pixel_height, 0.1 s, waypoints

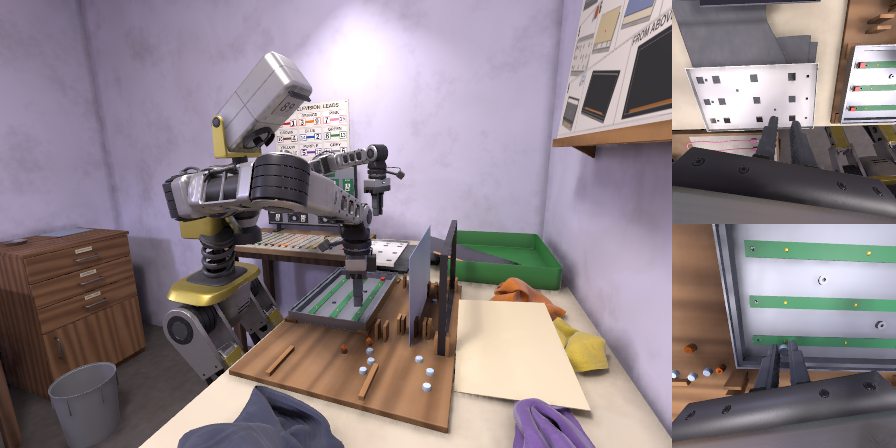R 42 343 752, 0 100 0, 13 0 99, 13. L 144 199 1172, 0 100 0, -61 0 -79, 18. Base. Camera 401, -1 20 98, 100 4 0

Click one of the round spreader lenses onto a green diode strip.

R358304043501499500487 L377211203 B500500500
